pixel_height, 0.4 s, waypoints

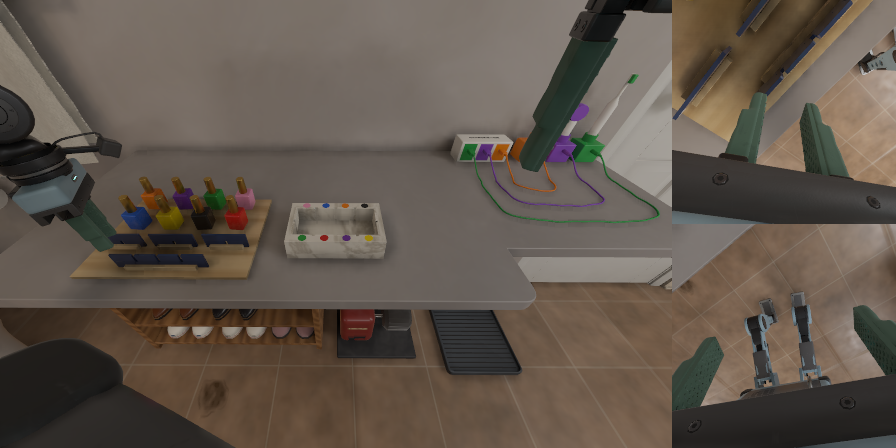R 195 78 142, 0 100 0, 93 0 -36, 110. L -400 308 309, 9 100 -3, 49 -7 -87, 30. Base. Camera 406, 0 67 74, 100 0 0

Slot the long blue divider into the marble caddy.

R646164329 L145239080506555507500 B500500500
